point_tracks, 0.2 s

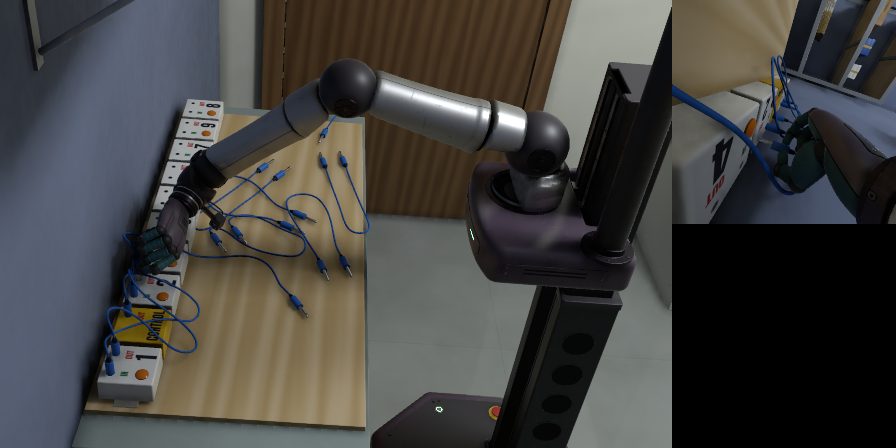R -369 72 1511, -86 50 -9, 41 56 -72, 2, tips 18 34 106, 18 57 108, 7 45 62, -10 42 56, -22 41 51. Base. Camera 1111, 7 -79 -61
0: (188.8, 229.6, 1.522)
1: (129.2, 259.2, 1.519)
2: (132.0, 266.6, 1.503)
3: (0.018, 0.034, 0.106)
4: (0.018, 0.057, 0.108)
5: (0.007, 0.045, 0.062)
6: (-0.010, 0.042, 0.056)
7: (-0.022, 0.041, 0.051)
base: (0.000, 0.000, 0.000)

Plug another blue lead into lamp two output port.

0: (188.7, 229.8, 1.522)
1: (129.2, 259.8, 1.518)
2: (131.7, 266.4, 1.504)
3: (0.017, 0.040, 0.103)
4: (0.020, 0.049, 0.103)
5: (0.007, 0.044, 0.063)
6: (-0.010, 0.043, 0.056)
7: (-0.021, 0.041, 0.052)
